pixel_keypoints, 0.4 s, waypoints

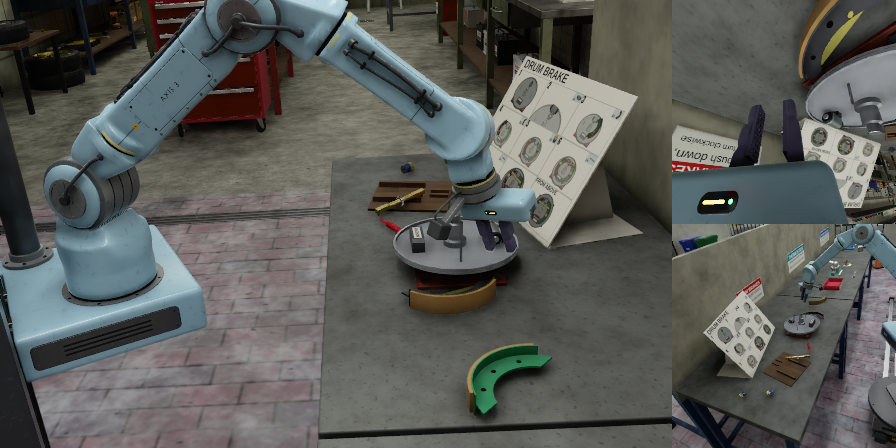R 237 27 1052, 34 81 47, -76 -6 65, 22. Base. Camera 580, -7 -91 -40

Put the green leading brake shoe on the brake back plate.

R636477407669594399650579411 B500500500
